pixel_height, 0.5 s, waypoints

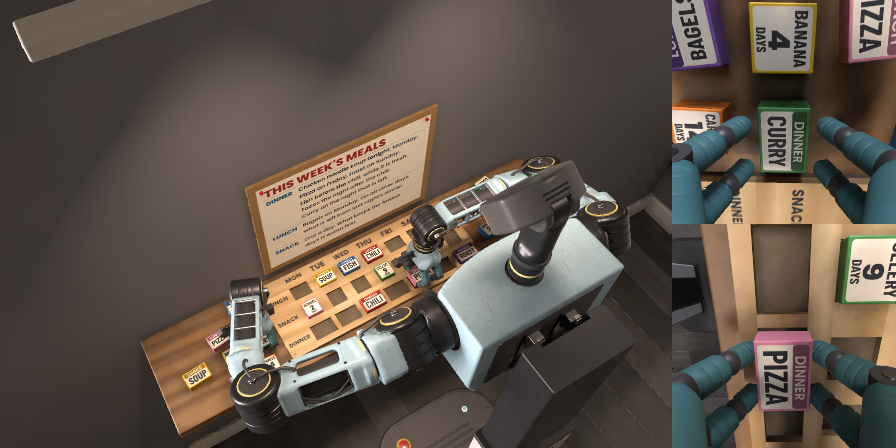R 182 1420 844, 1 100 1, -49 0 87, 34, tips 19 -25 130, 19 25 131, -19 25 131, -19 -25 131. L -222 1426 669, 1 100 0, -50 1 87, 46, tips 19 31 131, 19 -31 131, -19 -31 131, -19 32 131. Base. Camera 1461, -2 82 58, 100 3 0

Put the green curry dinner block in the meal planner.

R420274029500500500485t500515496i500476491m500476491r500524491 L260339020501500501501t500500501i500500500m500500500r500500500 B500500500
